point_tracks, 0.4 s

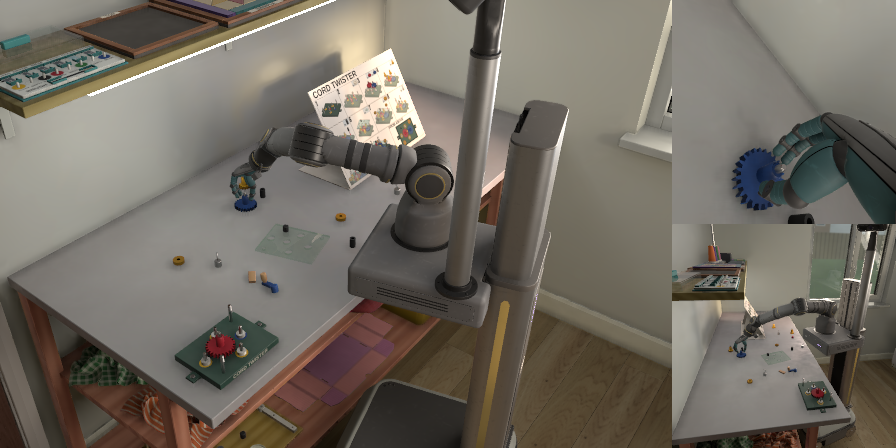R -255 -81 2012, 0 83 56, -86 -29 43, 29, tips 13 19 105, 20 60 105, 5 61 106. Base. Camera 1110, 0 -82 -57
0: (240.6, 156.4, 1.945)
1: (250.8, 196.6, 2.002)
2: (236.8, 191.8, 2.023)
3: (0.013, 0.019, 0.105)
4: (0.020, 0.060, 0.105)
5: (0.005, 0.061, 0.106)
base: (0.000, 0.000, 0.000)

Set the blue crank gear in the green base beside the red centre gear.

0: (240.7, 158.8, 1.949)
1: (250.7, 198.8, 2.006)
2: (237.1, 194.1, 2.026)
3: (0.013, 0.021, 0.105)
4: (0.020, 0.058, 0.105)
5: (0.005, 0.059, 0.106)
